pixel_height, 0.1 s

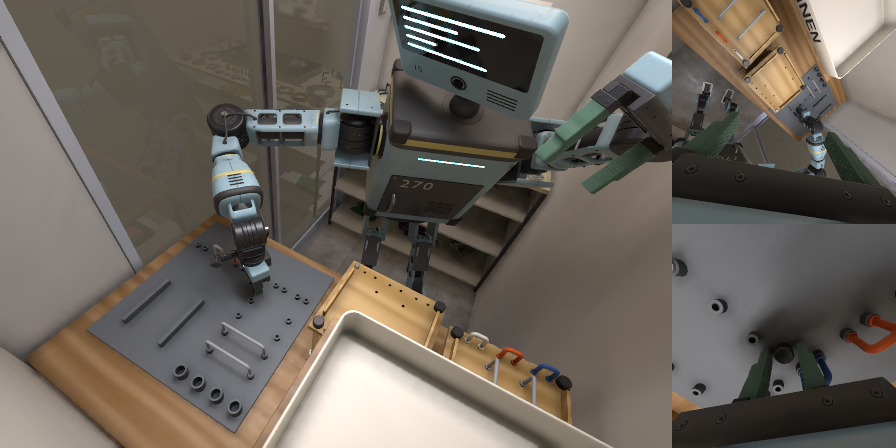R -150 753 503, 0 100 0, -55 0 84, 33. L 323 198 332, -43 90 -1, -89 -42 -17, 110. Base. Camera 780, 7 70 71, 100 -10 0

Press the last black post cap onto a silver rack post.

R255285021500500500500 L573167582
